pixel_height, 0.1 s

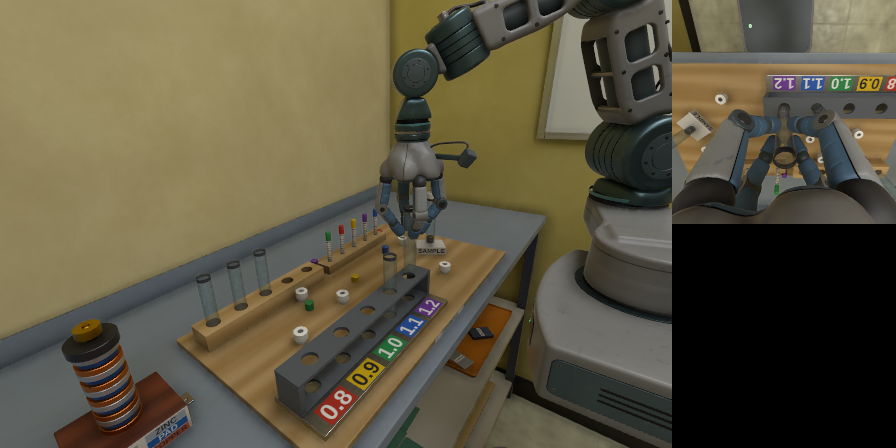R 125 242 589, 0 100 0, -100 0 -8, 19, tips 0 -18 157, 19 0 157, 0 20 158, -19 0 157. Base. Camera 424, -2 36 93, 100 6 0

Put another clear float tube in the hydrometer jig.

R410226181501500502485t500511495i483500491m500482490r517500491 B500500500
